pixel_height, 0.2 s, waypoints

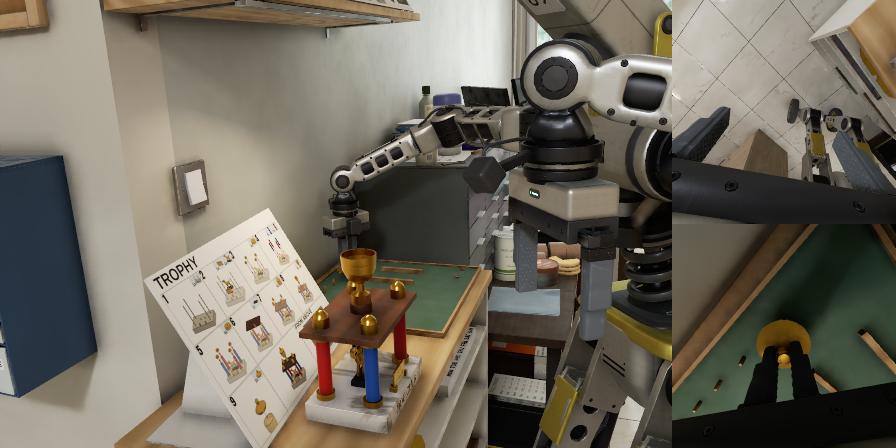R 1 478 1462, 0 100 0, 83 0 55, 14. L 196 230 542, 0 100 0, -18 0 98, 110. Base. Camera 535, -2 25 97, 100 6 0

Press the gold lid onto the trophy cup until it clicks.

R347253080500500500486 L555299305 B500500500
